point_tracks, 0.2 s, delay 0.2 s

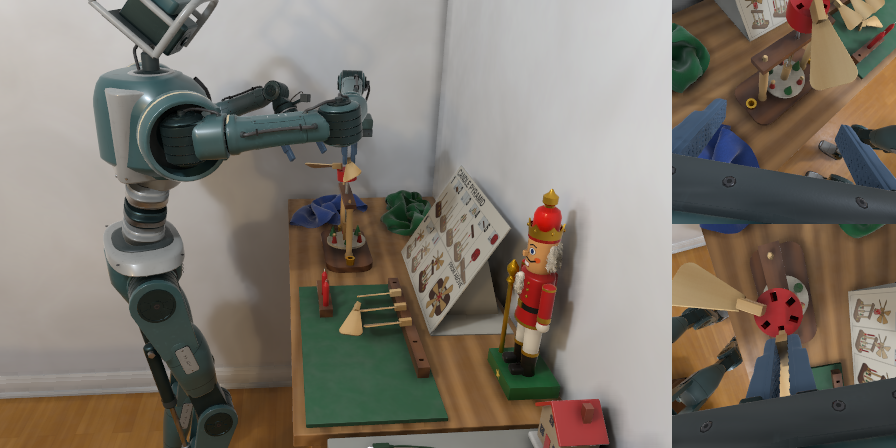R 34 -172 1605, -3 84 54, 100 -3 9, 10. L -83 -208 1762, 45 88 -16, -73 26 -63, 110. Base. Camera 773, 1 -92 -40
0: (349.6, 115.7, 1.541)
1: (342.2, 158.3, 1.604)
2: (353.4, 158.1, 1.606)
10: (288.3, 116.5, 1.781)
11: (289.1, 155.9, 1.721)
12: (323.0, 147.5, 1.803)
base: (0.000, 0.000, 0.000)

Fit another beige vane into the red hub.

0: (346.1, 117.0, 1.546)
1: (342.8, 160.0, 1.607)
2: (350.3, 159.5, 1.609)
10: (288.2, 116.6, 1.781)
11: (289.0, 155.9, 1.721)
12: (322.9, 147.5, 1.803)
